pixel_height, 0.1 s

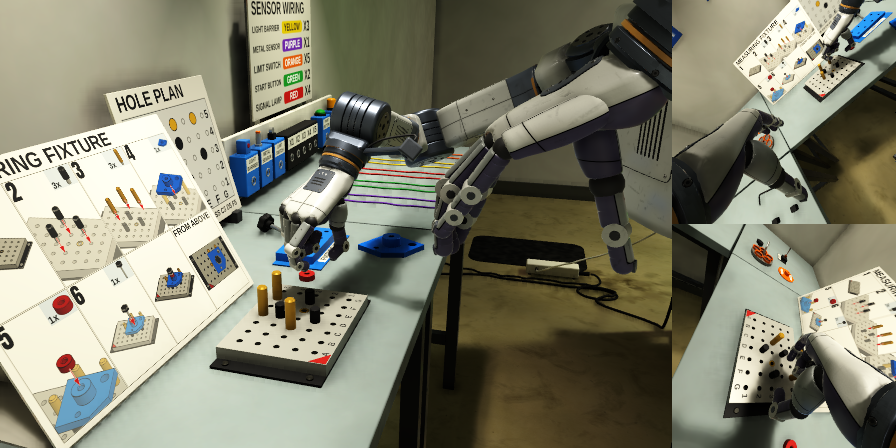R -27 344 799, -3 100 -2, -64 -4 -77, 29, tips 16 16 107, 16 77 107, 6 43 74, -10 40 66, -21 39 59. L 143 162 418, 0 100 0, 91 0 -43, 96, tips 15 12 123, 21 -106 124, 4 -106 125, -13 -107 122, -28 -104 102. Base. Camera 415, 0 33 94, 100 1 0

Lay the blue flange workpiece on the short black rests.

R336257064500503499501t499500500i500500500m500500499r500500500l500500500 L534243252500500500500
